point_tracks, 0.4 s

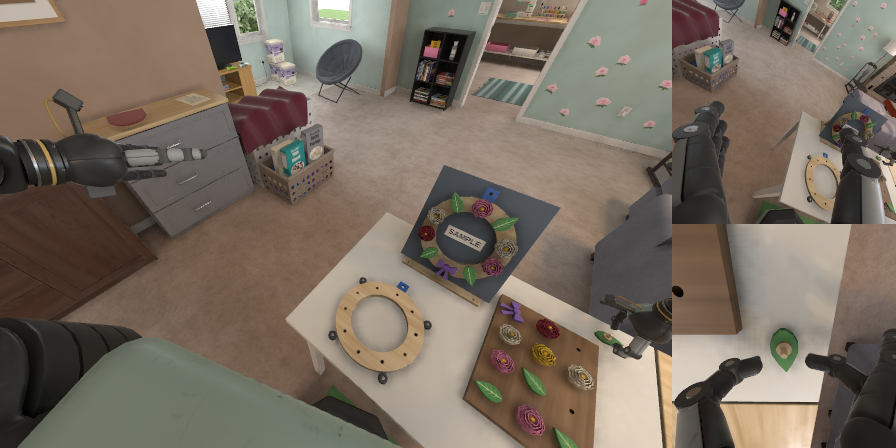R 757 310 649, 0 68 73, 57 -60 56, 44, tips 0 -32 129, 23 102 129, 0 30 131, -23 103 129. L -305 -123 446, 50 -27 83, 86 4 -50, 126, tips 0 76 145, 23 -74 147, 0 -74 147, -23 -74 147. Base. Camera 709, 0 -68 -73
0: (656.0, 319.3, 0.562)
1: (613.6, 347.0, 0.631)
2: (611.5, 326.6, 0.667)
3: (0.000, -0.032, 0.129)
4: (0.023, 0.102, 0.129)
5: (0.000, 0.030, 0.131)
6: (-0.023, 0.103, 0.129)
10: (85.3, 160.6, 0.347)
11: (194.5, 153.3, 0.409)
12: (153.8, 160.9, 0.483)
13: (0.000, 0.076, 0.145)
14: (0.023, -0.074, 0.147)
15: (0.000, -0.074, 0.147)
16: (-0.023, -0.074, 0.147)
base: (0.000, 0.000, 0.000)

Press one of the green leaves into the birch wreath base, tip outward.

0: (648.0, 321.8, 0.575)
1: (607.7, 348.7, 0.644)
2: (606.0, 328.6, 0.680)
3: (0.000, -0.032, 0.130)
6: (-0.023, 0.102, 0.129)
10: (85.2, 160.8, 0.347)
11: (194.4, 153.4, 0.409)
12: (153.7, 160.9, 0.483)
